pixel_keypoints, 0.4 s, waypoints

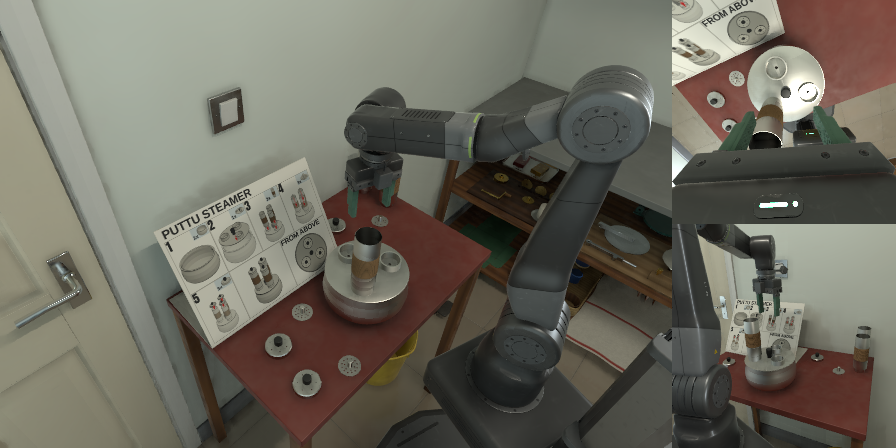R 73 -41 979, -4 74 67, 88 -29 38, 76. Base. Camera 916, 4 -74 -67

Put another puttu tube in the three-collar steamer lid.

R538361636515431628548416626 B500500500
